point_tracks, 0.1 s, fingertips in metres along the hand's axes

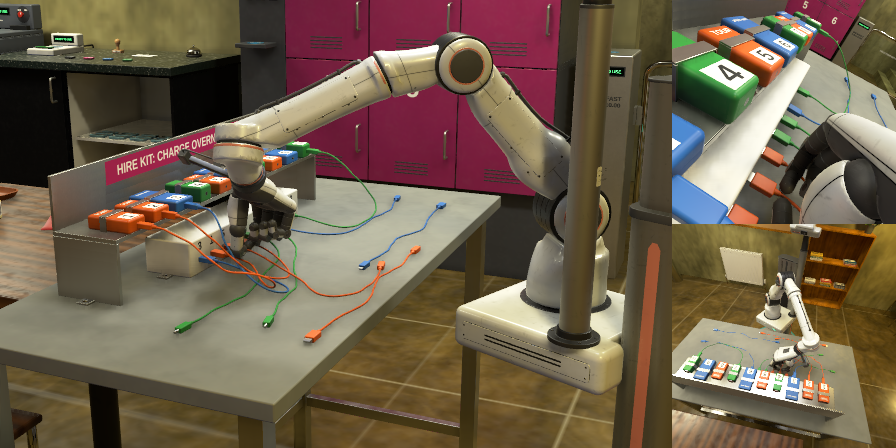R -178 60 1827, -16 93 34, 39 -26 88, 0, tips 24 51 154, 26 80 157, 9 62 105, -14 57 94, -30 55 85. Base. Camera 1401, 0 -96 -28
0: (252.9, 196.5, 1.786)
1: (242.4, 254.9, 1.819)
2: (247.2, 252.0, 1.836)
3 thumb: (0.024, 0.051, 0.154)
4 index: (0.026, 0.080, 0.157)
5 middle: (0.009, 0.062, 0.105)
6 ring: (-0.014, 0.057, 0.094)
7 little: (-0.030, 0.055, 0.085)
base: (0.000, 0.000, 0.000)

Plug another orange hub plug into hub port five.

0: (252.4, 196.2, 1.787)
1: (241.9, 254.5, 1.819)
2: (246.8, 251.6, 1.837)
3 thumb: (0.024, 0.054, 0.154)
4 index: (0.026, 0.075, 0.157)
5 middle: (0.008, 0.062, 0.105)
